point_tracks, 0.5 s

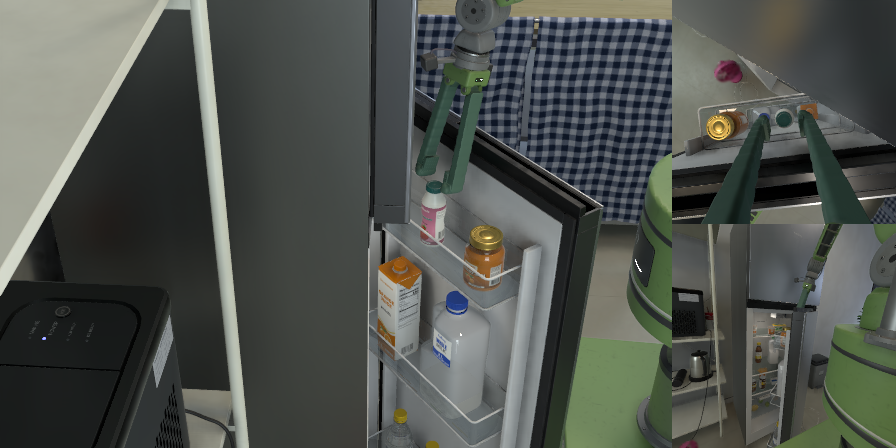R 193 -92 1817, -19 87 46, -55 -48 68, 55. Camera 1484, -1 -82 -58
0: (454.1, 114.1, 1.762)
1: (451.1, 182.5, 1.792)
2: (426.1, 164.7, 1.843)

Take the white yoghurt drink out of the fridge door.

0: (451.2, 127.2, 1.774)
1: (448.1, 194.9, 1.803)
2: (423.3, 176.8, 1.854)
